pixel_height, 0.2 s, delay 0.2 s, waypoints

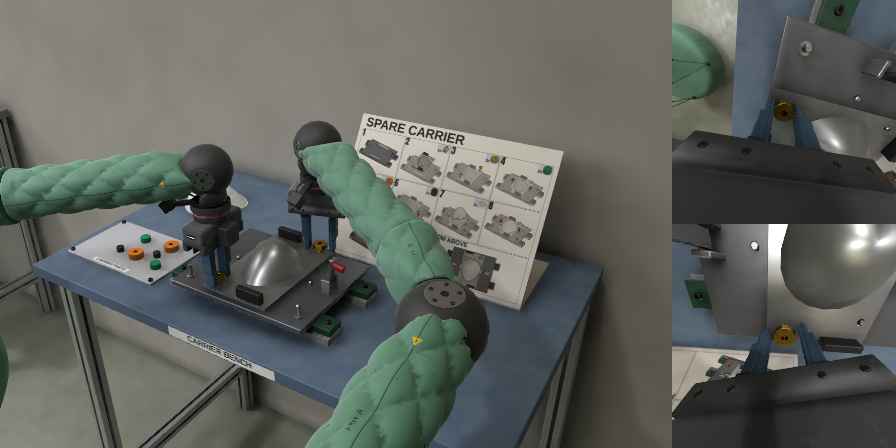R -37 655 1123, 0 100 0, -97 0 24, 39. L -221 653 1012, -1 100 0, 50 0 87, 27. Base. Camera 726, 0 48 88, 100 1 0

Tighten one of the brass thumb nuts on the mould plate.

R319243072500505500481 L217275071500506500491 B500500500
